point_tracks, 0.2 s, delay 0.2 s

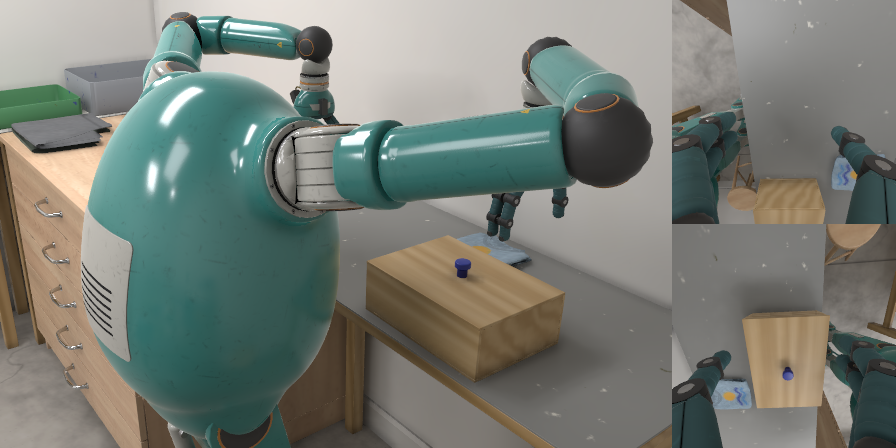R 294 -8 1106, -1 92 40, -81 22 -54, 119, tips 0 -69 145, 12 68 146, -12 67 147. L -45 -140 1536, -1 92 40, 85 -20 49, 105, tips 0 62 146, 12 -60 147, -12 -61 147. Base. Camera 677, 1 -92 -40
0: (538.5, 141.3, 1.058)
1: (558.2, 207.8, 1.144)
2: (497.3, 227.8, 1.068)
3: (0.000, -0.069, 0.145)
4: (0.012, 0.068, 0.146)
5: (-0.012, 0.067, 0.147)
10: (313.4, 100.6, 1.488)
11: (338.7, 151.9, 1.567)
12: (287.3, 161.5, 1.505)
13: (0.000, 0.062, 0.146)
14: (0.012, -0.060, 0.147)
15: (-0.012, -0.061, 0.147)
base: (0.000, 0.000, 0.000)

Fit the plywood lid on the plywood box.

0: (561.3, 145.4, 1.028)
1: (579.2, 213.6, 1.113)
2: (517.9, 234.1, 1.037)
3: (0.000, -0.069, 0.146)
4: (0.012, 0.068, 0.147)
10: (313.5, 100.6, 1.488)
11: (338.8, 151.9, 1.567)
12: (287.3, 161.5, 1.505)
14: (0.012, -0.061, 0.147)
15: (-0.012, -0.060, 0.147)
